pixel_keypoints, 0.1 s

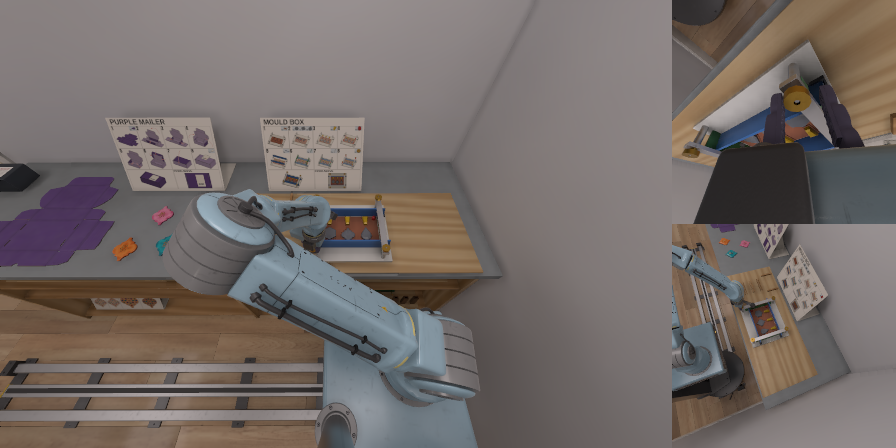R -65 81 742, 0 59 81, -92 -33 23, 35. Base. Head 0 54. Camera 741, 0 -59 -81

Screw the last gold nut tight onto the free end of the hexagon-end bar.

R478504499486539501474532498 B500500500
